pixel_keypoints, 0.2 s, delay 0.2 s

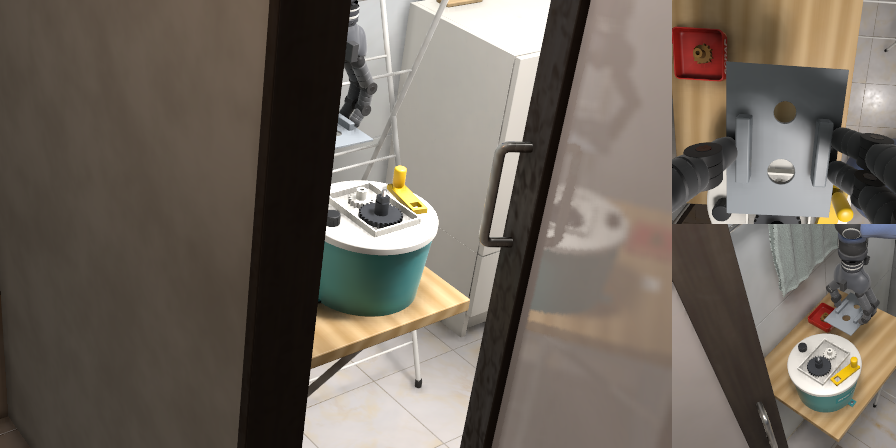R -13 -186 1947, -11 86 50, 80 -22 56, 75, tips 0 -49 176, 15 48 178, -15 48 178. Base. Camera 1083, 10 -86 -50

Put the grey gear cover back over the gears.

R538277461511383464548369460t500515498i500486498m500488498 B500500500
